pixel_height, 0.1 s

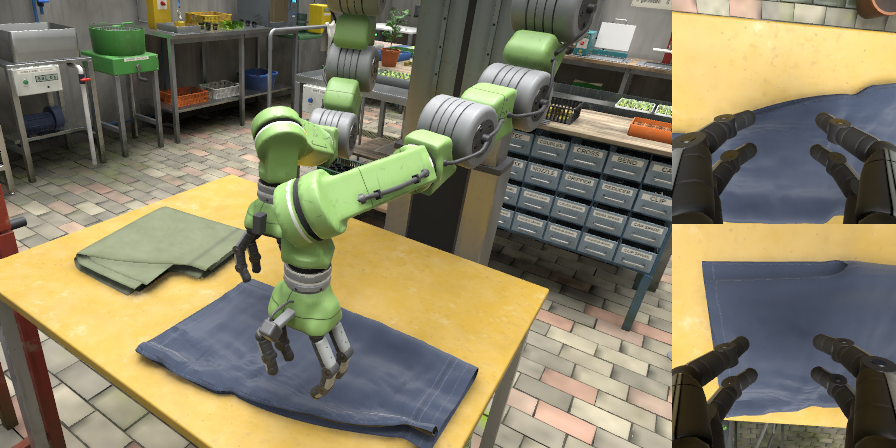R -80 494 749, -4 100 -6, 89 0 -45, 61, tips 18 -41 147, 18 36 147, -18 36 147, -18 -36 147. L -10 507 537, 0 100 0, -86 0 52, 57, tips 18 37 146, 18 -35 147, -18 -36 147, -18 36 147. Base. Camera 593, 3 45 89, 100 -7 0

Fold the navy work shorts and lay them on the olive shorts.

R284273095499503501494t500504500i500499500m500499500r500501500 L293367083500501500491t500497500i500504499m500504499r500496499 B500500500
